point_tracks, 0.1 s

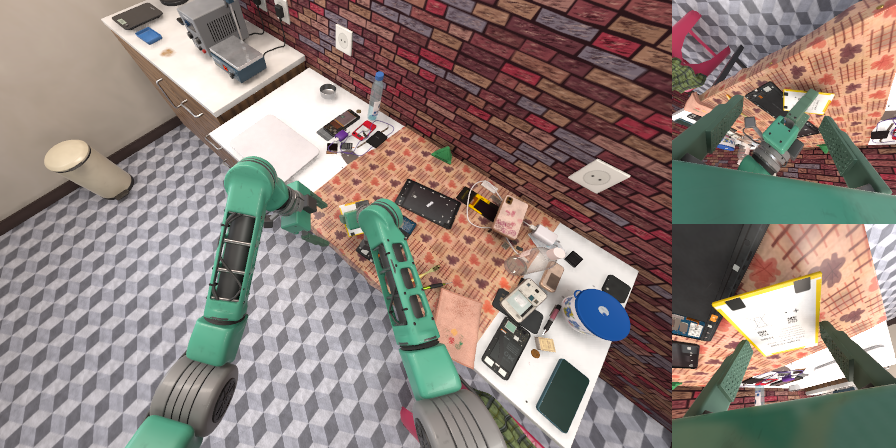R 68 -32 750, -14 -9 99, -96 25 -11, 91. L -36 -2 617, 50 32 80, -5 -92 40, 104. Base. Head 8 67. Camera 728, 0 -40 -92
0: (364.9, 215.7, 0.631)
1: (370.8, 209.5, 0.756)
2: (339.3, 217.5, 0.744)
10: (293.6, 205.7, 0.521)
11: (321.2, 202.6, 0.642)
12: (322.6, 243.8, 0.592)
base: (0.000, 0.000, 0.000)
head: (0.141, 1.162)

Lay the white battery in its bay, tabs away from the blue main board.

0: (370.6, 221.3, 0.620)
1: (380.5, 217.3, 0.740)
2: (348.5, 217.7, 0.739)
10: (293.6, 205.9, 0.521)
11: (321.2, 202.7, 0.642)
12: (322.7, 244.0, 0.592)
